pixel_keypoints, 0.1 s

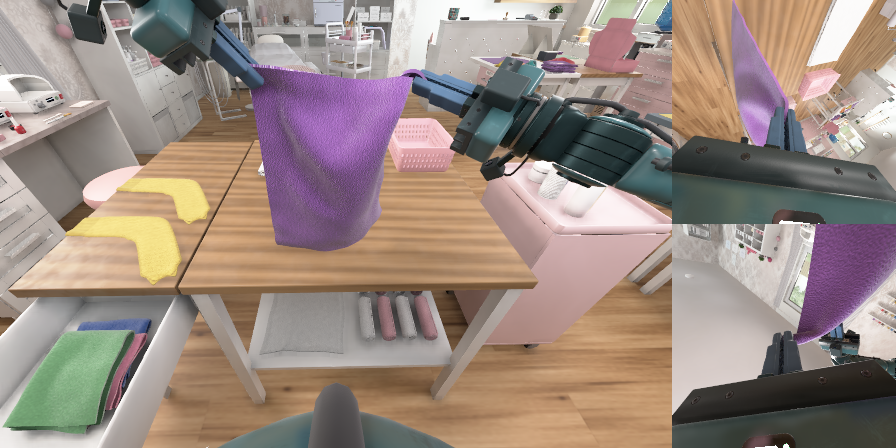R 117 -187 356, -78 -53 33, -59 80 -11, 3. L -107 -191 341, 46 23 86, -1 -97 26, 3. Base. Head 0 40. Camera 1280, 0 -77 -64

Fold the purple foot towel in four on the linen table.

R676343499590283499583297500 L318139500416267498415285501 B500500500
